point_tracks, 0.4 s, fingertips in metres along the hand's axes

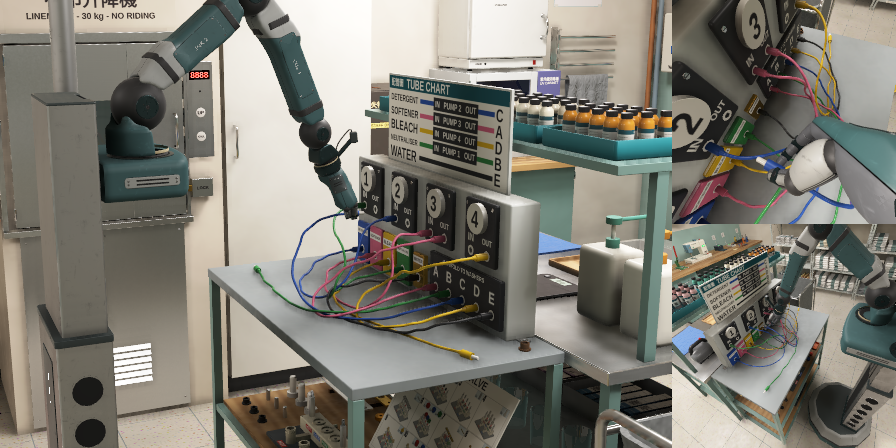R 37 -30 2378, 16 47 87, 33 80 -50, 1, tips 18 36 124, 16 59 125, 6 45 63. Camera 707, 0 -98 -22
0: (342.3, 186.1, 2.274)
1: (348.6, 207.2, 2.383)
2: (351.4, 214.1, 2.373)
3 thumb: (0.018, 0.036, 0.124)
4 index: (0.016, 0.059, 0.125)
5 middle: (0.006, 0.045, 0.063)

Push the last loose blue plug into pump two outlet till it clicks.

0: (369.6, 194.9, 2.272)
1: (377.8, 216.1, 2.379)
2: (380.1, 222.7, 2.369)
3 thumb: (0.020, 0.062, 0.112)
4 index: (0.021, 0.033, 0.113)
5 middle: (0.006, 0.044, 0.063)
